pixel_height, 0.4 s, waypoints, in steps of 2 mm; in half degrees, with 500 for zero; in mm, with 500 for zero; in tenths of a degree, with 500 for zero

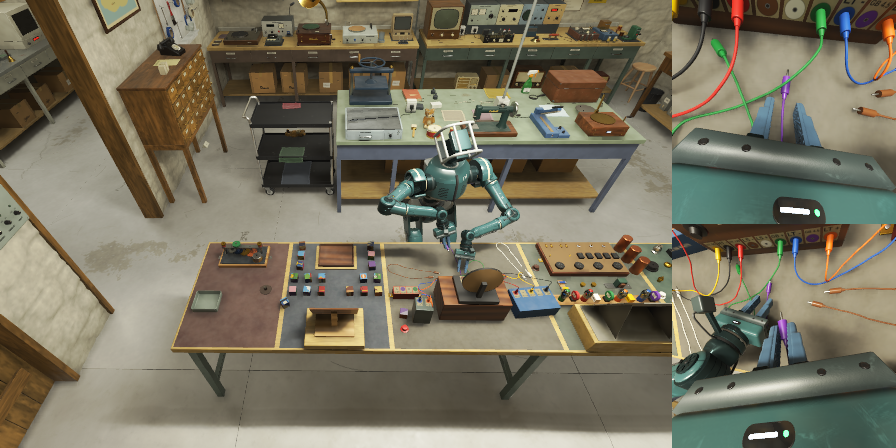R 603 1514 1333, 27 90 -35, -95 19 -24, 11. L 710 1671 1279, -14 76 -63, -98 0 22, 28. Base. Camera 2500, -1 71 71, 100 2 0

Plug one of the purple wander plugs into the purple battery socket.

R446245493500501500489 L460272406500496500500 B500500500
